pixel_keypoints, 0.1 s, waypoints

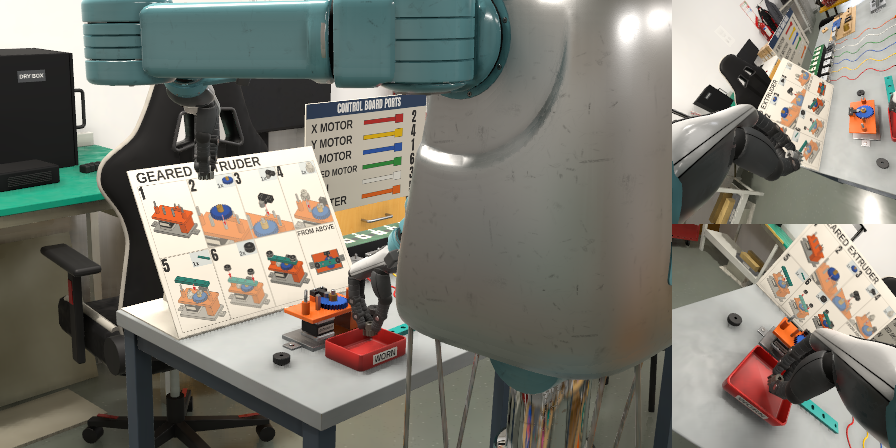R 54 156 1432, -2 97 26, -70 -20 68, 8, tips 15 33 124, 22 56 126, 4 56 125. L -196 -90 1342, -2 96 26, 1 26 -97, 8, tips 16 -31 125, 22 -56 126, 4 -53 125. Base. Camera 581, 2 -97 -26

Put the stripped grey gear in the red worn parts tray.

R534542501537650503528645499t501507498i499494497m501498499 L368290501368412503370408497t502490497i499508497m501502499 B500500500
